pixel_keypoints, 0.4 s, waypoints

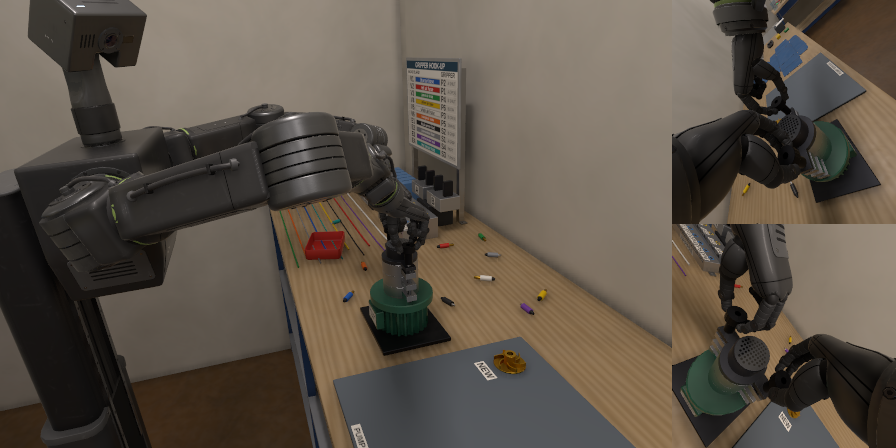R 139 43 884, 8 93 36, 85 -25 46, 20, tips 13 23 104, 20 55 105, 4 57 105, -8 34 49, -18 33 44. L 119 7 981, 9 91 39, -44 -32 84, 21, tips 13 -23 104, 20 -56 104, 5 -56 104, -8 -33 49, -18 -34 44. Base. Camera 604, -9 -92 -37

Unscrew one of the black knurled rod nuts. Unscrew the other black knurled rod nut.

R569444499571534497570527502t500516495i499495499m501491497r500501499l500502498 L549425501546504483558503514t501484495i499505499m500505498r500499499l500500500 B500500500
